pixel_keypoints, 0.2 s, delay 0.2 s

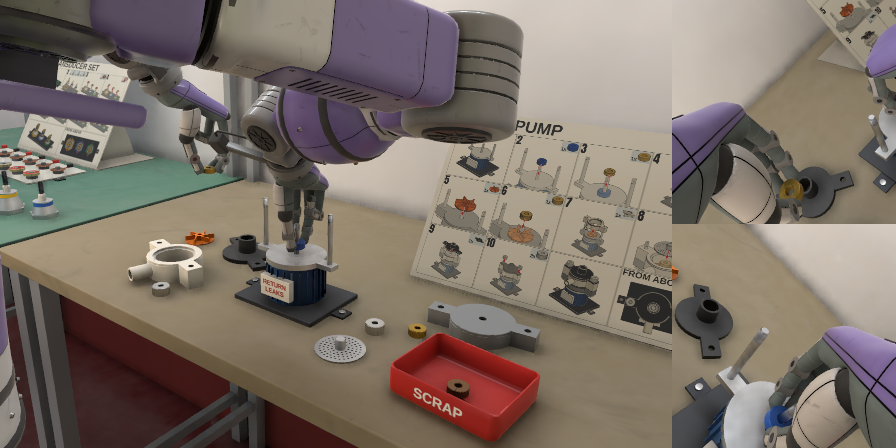R -61 21 882, -2 94 34, 28 -32 91, 17, tips 15 29 124, 23 60 125, 6 62 125, -11 43 55. L -205 -95 942, -3 94 34, -78 19 -60, 14, tips 15 -33 124, 24 -62 125, 6 -60 125, -10 -43 56. Base. Camera 416, 3 -94 -33

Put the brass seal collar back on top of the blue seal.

R459412504456533512461525496t501511497i499494498m500495498r500500500 L368296500366411504377409496t502490497i499508497m500503499r500500500
